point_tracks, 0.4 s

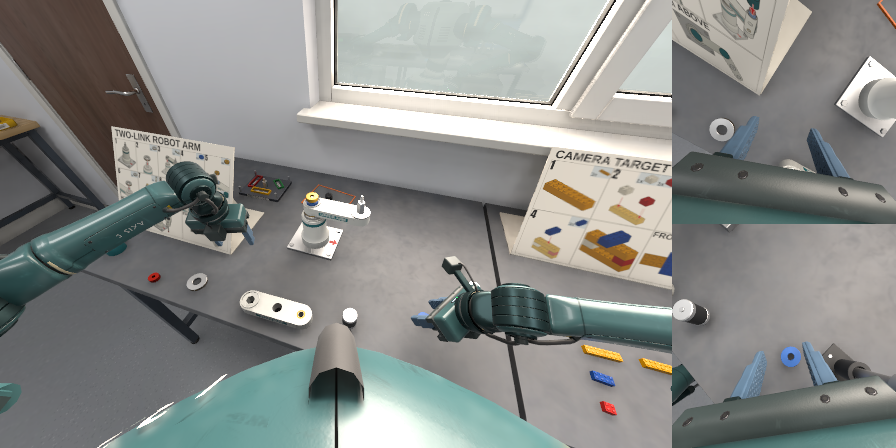R 200 195 520, -28 35 90, 79 -44 42, 51. L -252 40 588, 0 53 85, 100 -4 2, 68. Base. Head 0 45. Camera 553, 0 -71 -71
0: (468.1, 310.4, 0.413)
1: (415.0, 321.0, 0.506)
2: (435.2, 301.9, 0.535)
10: (213.0, 211.7, 0.487)
11: (251.8, 238.5, 0.590)
12: (216.3, 239.9, 0.587)
base: (0.000, 0.000, 0.000)
head: (0.001, 0.787)

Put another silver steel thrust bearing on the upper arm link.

0: (468.0, 310.3, 0.413)
1: (414.9, 320.9, 0.506)
2: (435.2, 301.8, 0.535)
10: (183.1, 247.3, 0.483)
11: (221.8, 255.4, 0.605)
12: (184.4, 267.4, 0.579)
